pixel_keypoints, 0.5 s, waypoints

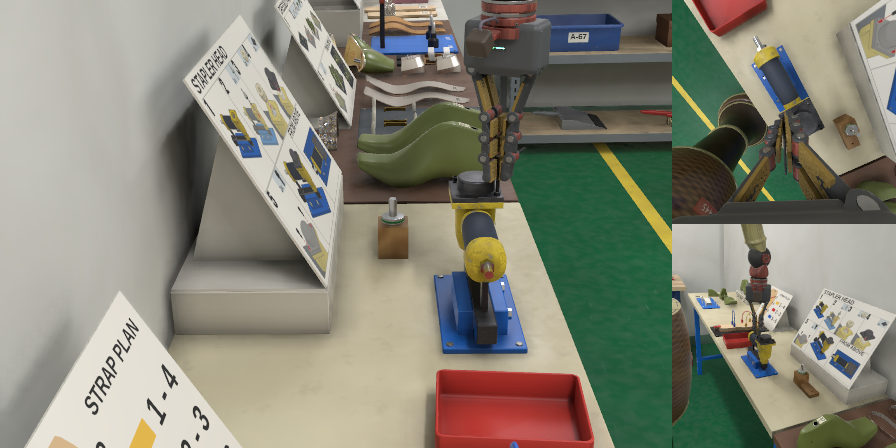R 204 -74 1107, 2 92 38, -86 -18 47, 3. Base. Camera 1355, -3 -92 -39

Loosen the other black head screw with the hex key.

R665268500668410504653410496 B500500500
